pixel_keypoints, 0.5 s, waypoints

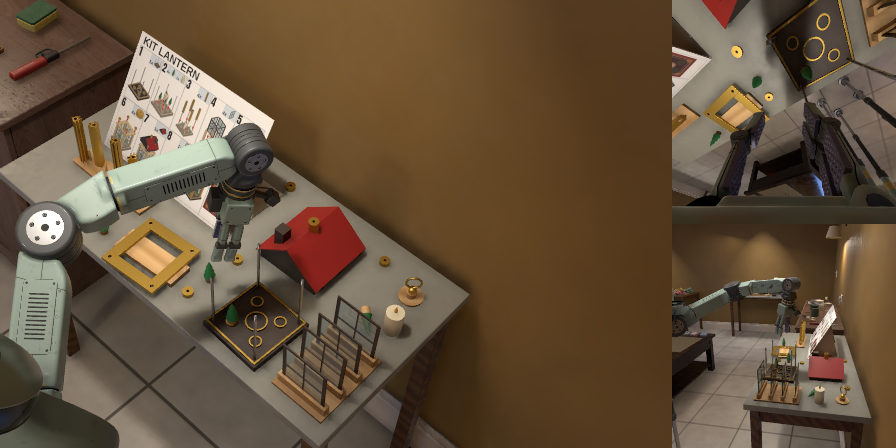R -222 35 1662, -29 67 68, 25 74 -62, 49. Base. Camera 1504, 8 -65 -75

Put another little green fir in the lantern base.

R385458556365510545386540553
